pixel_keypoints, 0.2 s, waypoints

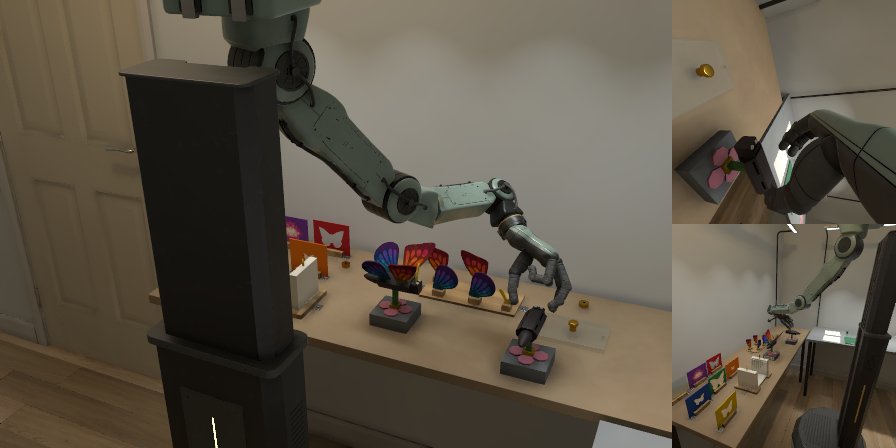R 437 169 1621, -24 93 -28, 90 10 -43, 64, tips 19 14 148, 30 97 150, 8 98 150, -14 48 79. Base. Camera 1015, -4 -91 -42

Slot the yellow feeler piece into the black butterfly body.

R702526501677599500713605503t500506500i500495500m500495500r500500500 B500500500
